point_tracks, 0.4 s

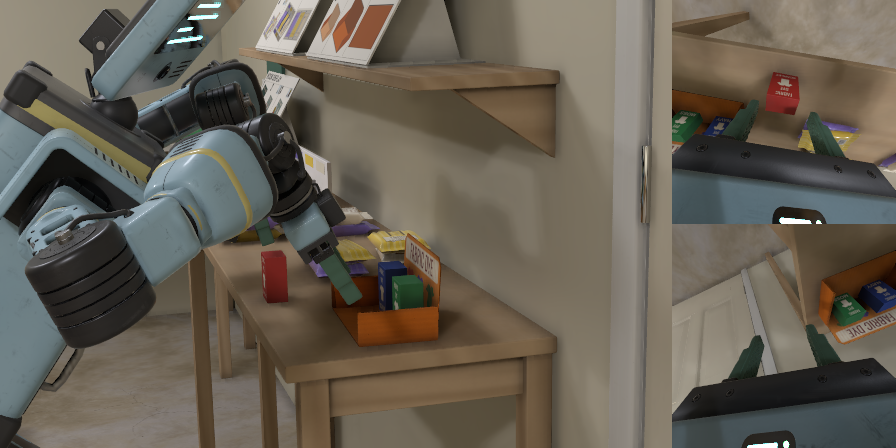R 11 70 1350, 50 76 43, -19 -39 90, 60. L -116 14 1746, 30 93 23, -16 -19 97, 68. Base. Camera 461, -3 -98 -20
0: (294.2, 205.7, 1.299)
1: (350.1, 293.6, 1.314)
2: (337.7, 265.7, 1.386)
10: (239.3, 161.2, 1.718)
11: (260.4, 226.2, 1.788)
12: (265.6, 236.9, 1.703)
base: (0.000, 0.000, 0.000)

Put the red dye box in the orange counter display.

0: (294.1, 205.4, 1.299)
1: (350.0, 293.3, 1.314)
2: (337.7, 265.4, 1.386)
10: (241.2, 172.4, 1.719)
11: (261.4, 236.7, 1.791)
12: (268.3, 248.1, 1.704)
